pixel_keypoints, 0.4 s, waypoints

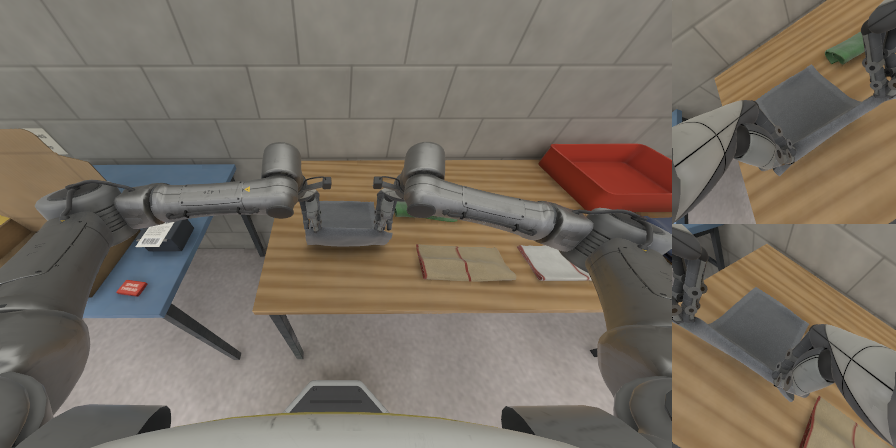R 127 7 640, -12 86 49, -7 -50 86, 0, tips 18 45 134, 25 52 135, 6 56 137, -11 52 132. L -59 7 642, 12 86 49, -8 50 -86, 0, tips 17 -45 135, 26 -51 135, 7 -58 138, -11 -52 132. Base. Head 0 49. Camera 644, 0 -66 -75

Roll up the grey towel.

R551467530544529507541524509t505534482i494480490m500488493r500500500 L472467527478529506479523507t502480492i496509496m498510495r500500500 B500500500
